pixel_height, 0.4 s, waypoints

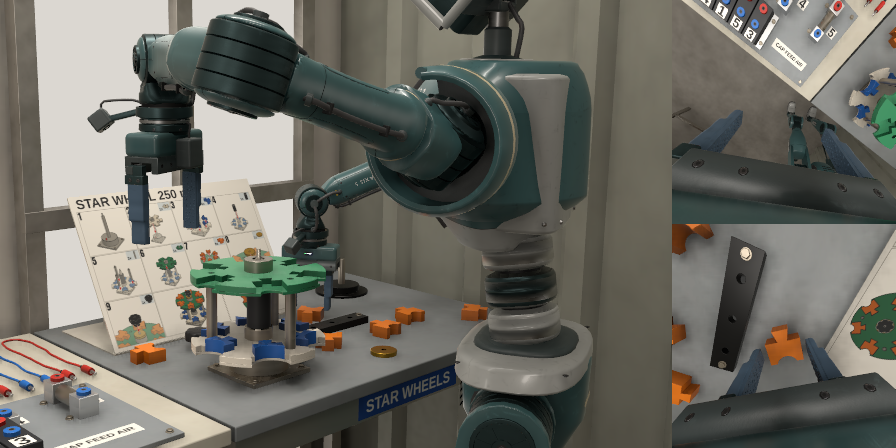R -45 492 1786, 0 100 0, -98 0 20, 59. L -212 216 1141, 0 100 -1, 36 0 93, 110. Base. Camera 527, 0 18 98, 100 -1 0

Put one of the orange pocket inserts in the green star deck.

R309306026500500500500 L166225311 B500500500
